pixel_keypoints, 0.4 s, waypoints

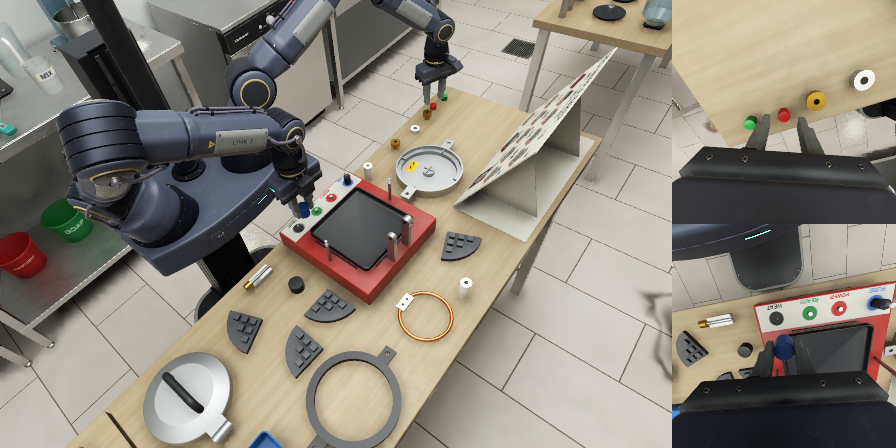R -75 -36 956, 11 62 78, 71 -60 37, 27. L 301 -391 1302, 12 61 78, -90 40 -17, 38. Base. Camera 1692, -12 -61 -78

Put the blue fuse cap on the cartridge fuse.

R476385537483448537485438531 L598257500 B500500500
